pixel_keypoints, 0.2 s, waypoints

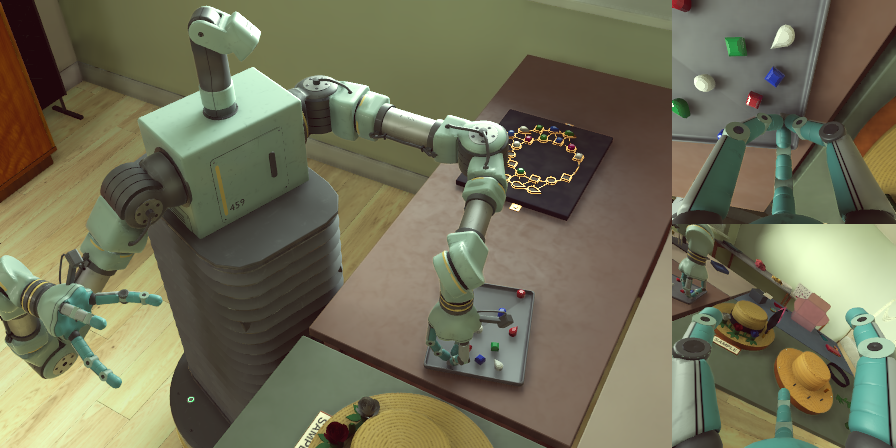R -335 174 1206, 90 31 -31, -44 59 -68, 142, tips 0 -82 147, 71 41 147, -71 41 147. L 222 250 1467, 5 73 68, 34 63 -70, 4, tips 0 10 147, 9 -5 146, -9 -6 147. Base. Camera 1222, -6 -73 -68

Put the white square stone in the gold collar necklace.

R228624500318613500254718500 L616625507616694505609677508t500500500i500500500m500500500 B500500500
